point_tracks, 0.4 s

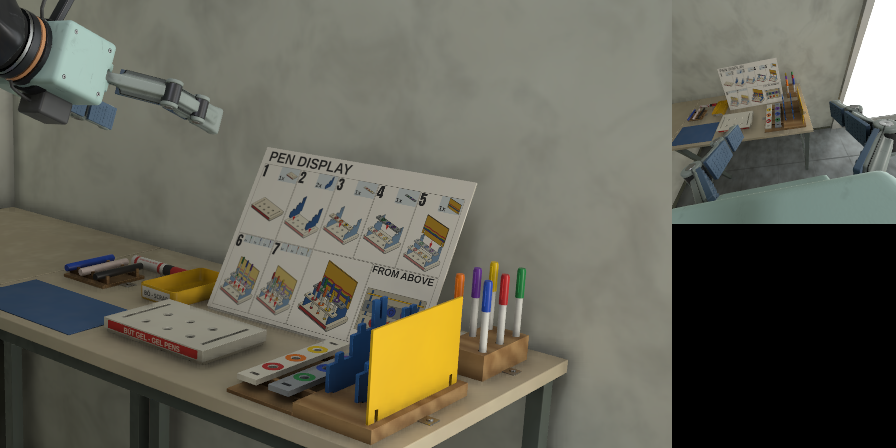R -178 -106 1136, 54 27 80, 81 8 -58, 138. Base. Camera 567, 5 -97 -23
0: (76.3, 75.9, 1.041)
1: (107.6, 118.2, 1.182)
2: (219.4, 121.8, 1.091)
base: (0.000, 0.000, 0.000)

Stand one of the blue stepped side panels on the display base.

0: (76.5, 76.0, 1.040)
1: (107.7, 118.2, 1.182)
2: (219.6, 121.8, 1.091)
base: (0.024, -0.064, 0.001)
